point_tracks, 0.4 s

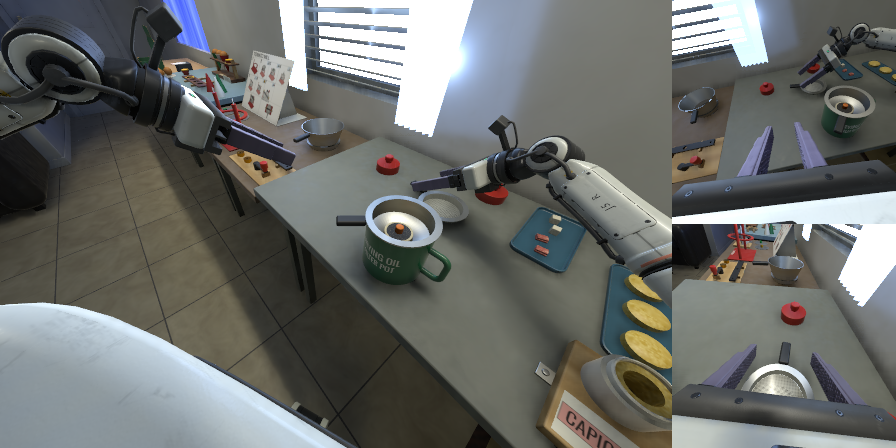R 262 -120 615, -42 -3 91, 85 -36 38, 100. L -102 -133 416, 65 10 75, 58 57 -58, 39. Base. Camera 413, 0 -71 -70
0: (473.0, 171.8, 0.506)
1: (414.7, 186.0, 0.593)
2: (445.0, 173.2, 0.638)
10: (210.9, 122.6, 0.326)
11: (287.2, 157.6, 0.399)
12: (273.1, 145.2, 0.433)
base: (0.000, 0.000, 0.000)

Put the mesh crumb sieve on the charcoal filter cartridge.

0: (457.2, 176.6, 0.543)
1: (412.5, 185.5, 0.643)
2: (428.9, 179.6, 0.665)
10: (211.0, 122.9, 0.325)
11: (287.3, 157.8, 0.399)
12: (273.2, 145.4, 0.433)
